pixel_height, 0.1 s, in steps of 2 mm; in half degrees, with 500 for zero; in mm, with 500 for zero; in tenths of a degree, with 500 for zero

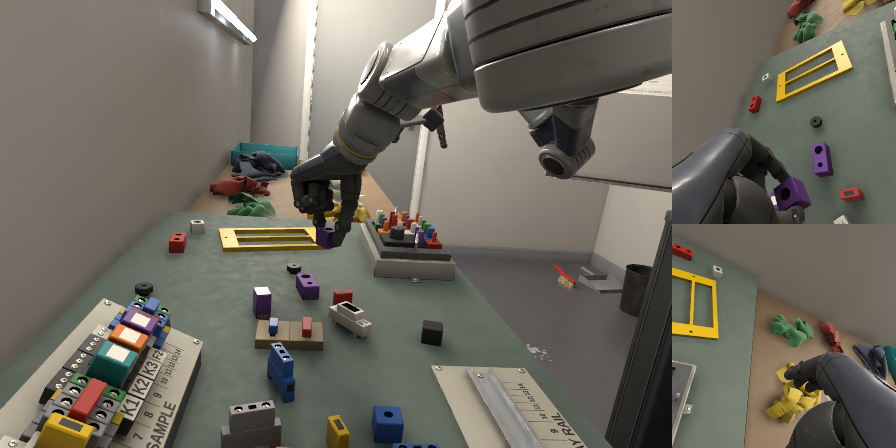R 205 104 1131, 0 100 0, -94 0 35, 96, tips 15 -12 123, 21 106 124, 4 106 125, -13 107 122, -28 104 102. L 5 195 640, 0 100 0, 63 0 -77, 11, tips 17 -28 124, 17 -65 126, 6 -45 63, -10 -43 56, -22 -42 51. Base. Camera 1179, 2 28 96, 100 -8 0

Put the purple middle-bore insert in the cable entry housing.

R418140537500500500500 L341223491500512500489t502479493i502521493m500500501r500500500l500500500 B500500500
